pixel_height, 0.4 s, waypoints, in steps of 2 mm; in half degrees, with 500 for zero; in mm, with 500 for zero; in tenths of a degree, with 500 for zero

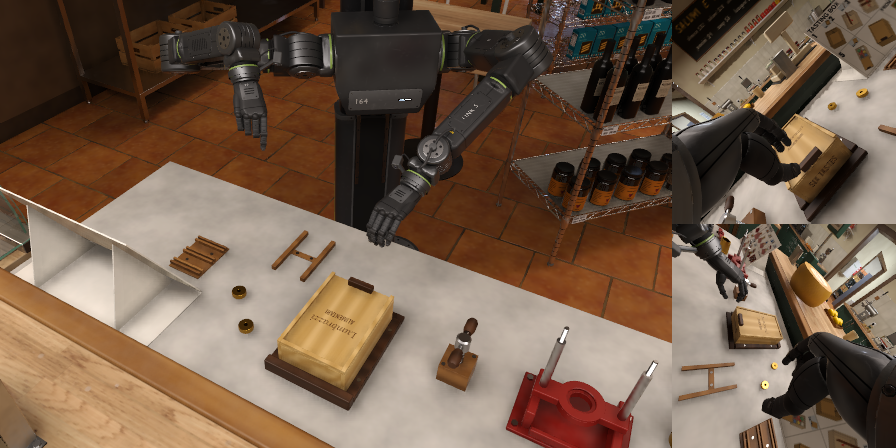R -157 610 1019, 0 100 0, 27 0 -96, 35, tips 12 7 105, 13 71 106, 6 37 62, -8 34 56, -18 33 50. L 94 754 866, -22 95 -22, 66 32 68, 24, tips 13 -21 105, 18 -58 105, 4 -58 105, -10 -58 102, -23 -59 92. Base. Camera 1712, 0 64 77, 100 -1 0

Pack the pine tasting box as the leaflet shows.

done
